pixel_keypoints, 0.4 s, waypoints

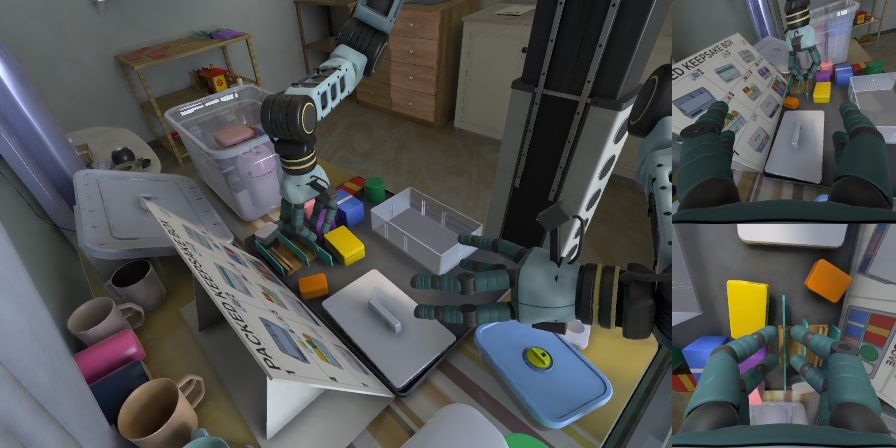R -45 6 677, 12 77 63, -77 47 -43, 12, tips 19 -14 131, 19 14 131, -19 14 131, -19 -14 131. L 139 59 433, -76 -6 65, 63 -32 71, 112, tips 19 66 131, 19 -66 131, -19 -66 131, -19 66 131. Base. Camera 513, -12 -77 -63

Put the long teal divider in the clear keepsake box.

R471456549487522546473536543t500500500i500500500m500500500r500500500 L725596501630540500587608500
